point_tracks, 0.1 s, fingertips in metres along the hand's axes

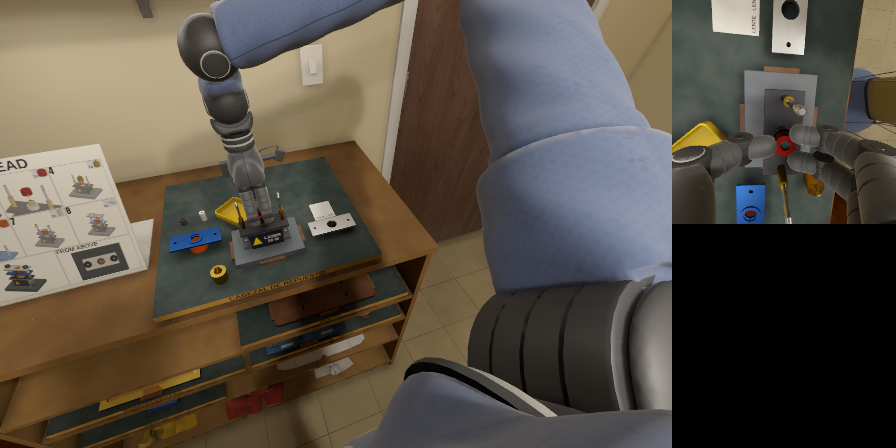R -177 -18 695, 8 77 63, 33 58 -75, 12, tips 0 -19 159, 15 15 160, -15 15 160. Base. Camera 587, 0 -71 -70
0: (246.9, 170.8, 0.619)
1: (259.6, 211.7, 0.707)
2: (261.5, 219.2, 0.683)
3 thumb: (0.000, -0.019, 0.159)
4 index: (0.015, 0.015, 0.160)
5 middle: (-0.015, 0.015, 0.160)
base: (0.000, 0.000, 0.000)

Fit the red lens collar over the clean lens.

0: (247.0, 172.0, 0.620)
1: (259.7, 213.9, 0.704)
2: (260.8, 218.7, 0.689)
3 thumb: (0.000, -0.016, 0.158)
4 index: (0.015, 0.009, 0.156)
5 middle: (-0.015, 0.012, 0.158)
base: (0.000, 0.000, 0.001)
